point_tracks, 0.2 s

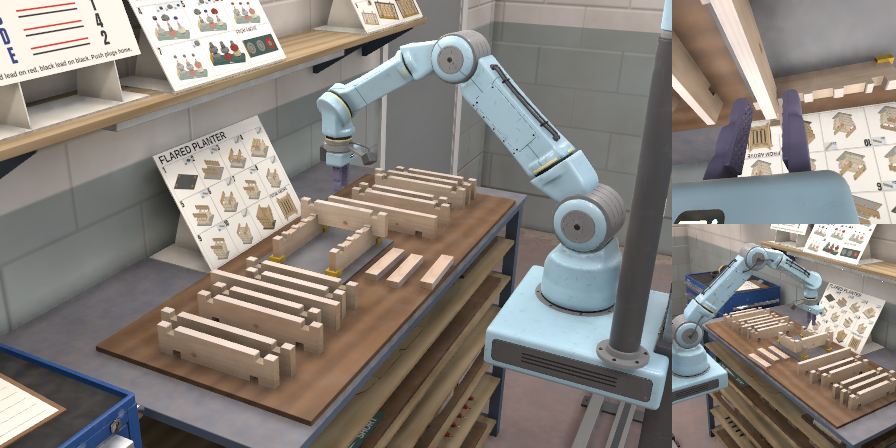R 6 -93 1822, 0 92 38, -47 34 -82, 27. Base. Camera 795, 0 -92 -39
0: (337.7, 135.3, 1.776)
1: (342.2, 181.1, 1.842)
2: (333.0, 187.0, 1.803)
base: (0.000, 0.000, 0.000)

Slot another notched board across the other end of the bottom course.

0: (331.1, 141.8, 1.731)
1: (336.0, 188.5, 1.796)
2: (326.3, 194.7, 1.757)
